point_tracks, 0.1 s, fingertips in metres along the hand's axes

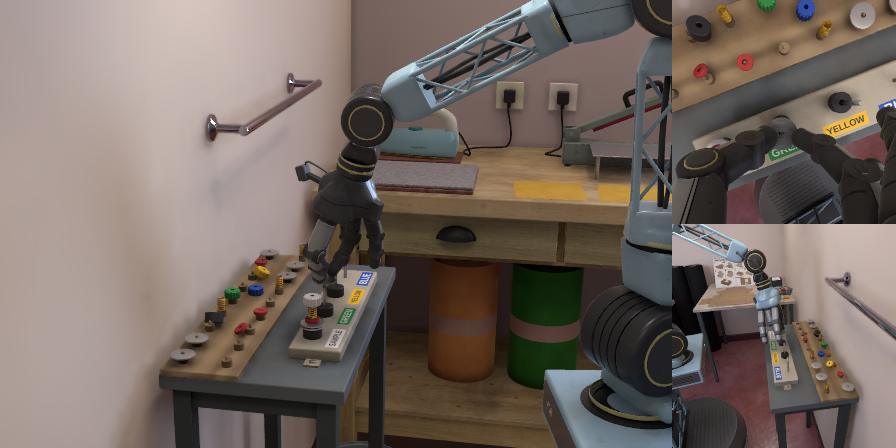R -14 72 1551, -24 87 44, 58 -24 78, 13, tips 0 -19 176, 30 100 174, 0 18 179, -30 100 174. Camera 607, 0 -96 -28
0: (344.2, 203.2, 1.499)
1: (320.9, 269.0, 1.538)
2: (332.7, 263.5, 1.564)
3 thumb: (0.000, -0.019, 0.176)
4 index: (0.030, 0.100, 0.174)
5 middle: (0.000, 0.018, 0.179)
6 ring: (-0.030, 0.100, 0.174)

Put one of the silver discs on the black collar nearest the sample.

0: (344.1, 213.2, 1.505)
1: (323.3, 277.4, 1.549)
2: (330.3, 274.0, 1.565)
3 thumb: (0.000, -0.014, 0.174)
5 middle: (0.000, 0.010, 0.176)
6 ring: (-0.030, 0.100, 0.173)
